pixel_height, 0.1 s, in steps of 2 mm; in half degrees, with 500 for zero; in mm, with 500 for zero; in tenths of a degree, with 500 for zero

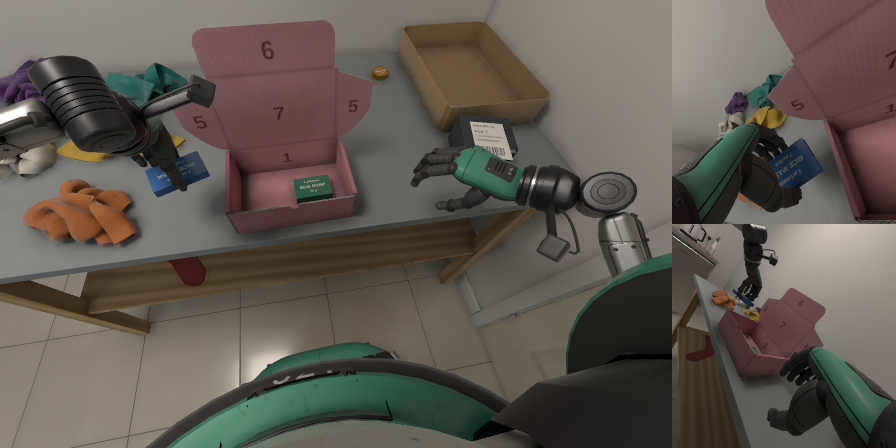R 179 390 296, -41 87 27, -72 -50 48, 49, tips 15 15 124, 21 79 125, 4 79 126, -13 79 121, -28 81 110. L -266 363 316, -1 100 -1, 50 0 -87, 51, tips 15 -12 125, 21 -78 125, 4 -78 125, -12 -77 122, -27 -75 109. Base. Camera 1285, 2 86 50, 100 -2 0

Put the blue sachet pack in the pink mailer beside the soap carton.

R429191448500500500501t500500500i500500500m500500500r500500500l500500500 L209167458500514499485t500488499i500506499m500503499r500502500l500500500 B500500500
